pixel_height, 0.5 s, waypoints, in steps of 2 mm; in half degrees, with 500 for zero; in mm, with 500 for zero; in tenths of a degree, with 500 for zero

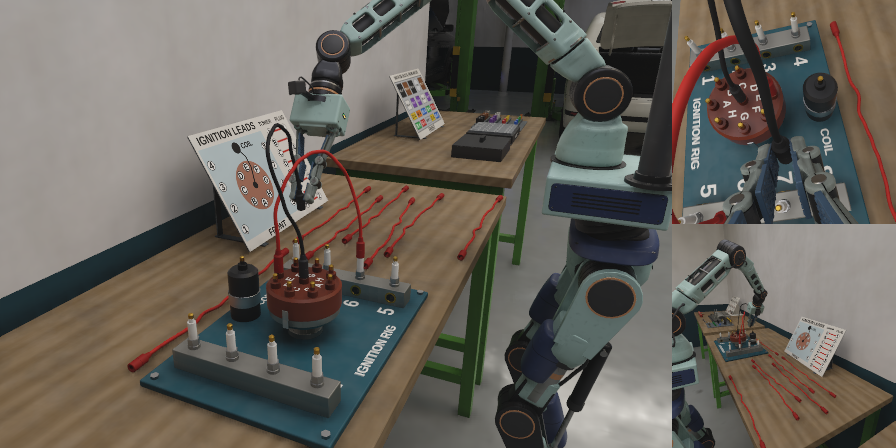R -60 288 924, -20 83 -53, -94 0 35, 15. Base. Camera 1328, 0 36 93, 100 0 0

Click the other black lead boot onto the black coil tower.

R247215508482522509485 B500500500
